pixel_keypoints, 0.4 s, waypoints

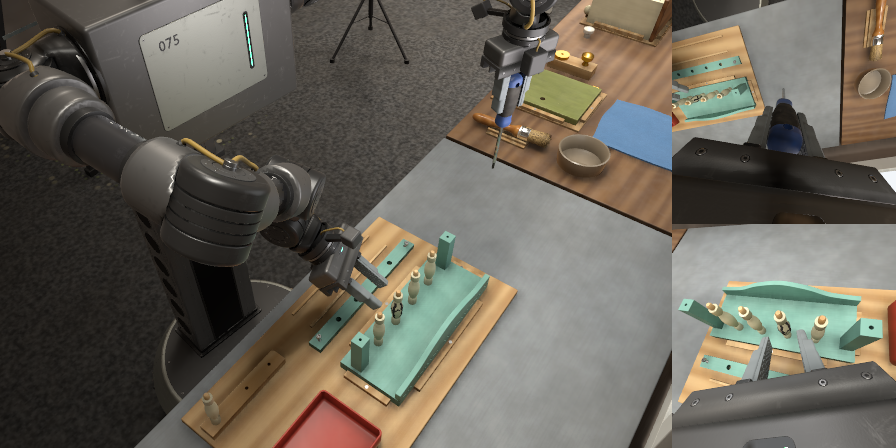R 69 115 1004, 71 60 37, -28 71 -64, 36. L 291 -208 1000, 2 67 74, 89 -35 29, 32. Base. Camera 925, -2 -67 -74

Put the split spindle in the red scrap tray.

R509562517561602517554641517 L684220500675313495665318504
